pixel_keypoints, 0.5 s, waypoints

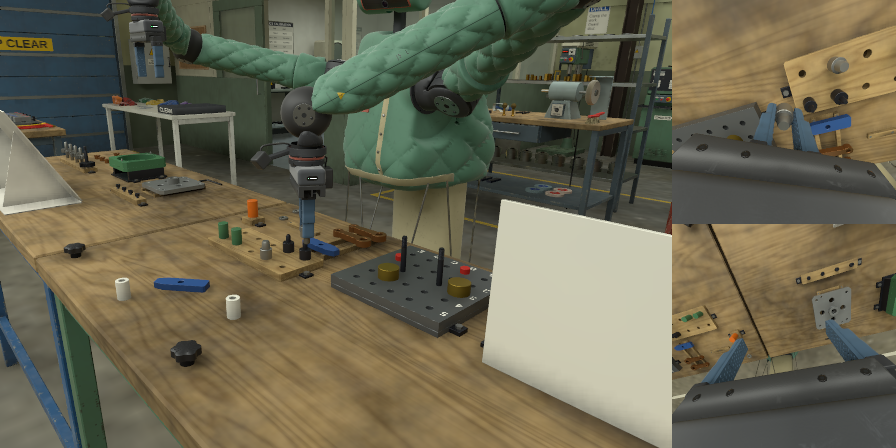R -475 -388 1246, -1 95 31, -64 -24 73, 110. L -54 8 896, -2 95 31, -22 -31 93, 23. Base. Camera 382, 1 -95 -31

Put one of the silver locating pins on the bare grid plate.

R310198499325274499306272499 L588390416581493409585498431 B500500500
